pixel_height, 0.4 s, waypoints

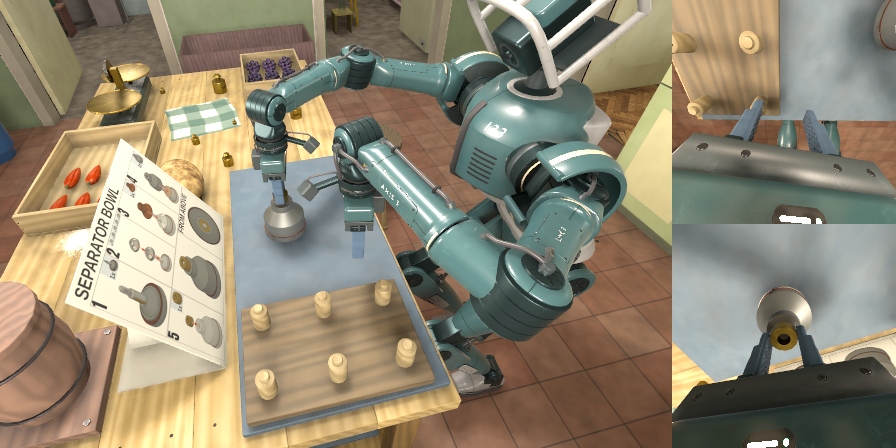R -144 550 679, 0 100 -1, 8 -1 -100, 35. L 25 514 494, 0 100 -2, 0 2 100, 57. Base. Camera 676, -2 69 72, 100 3 0

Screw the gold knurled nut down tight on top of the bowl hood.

R279192125499600499490 L356238162 B500500500
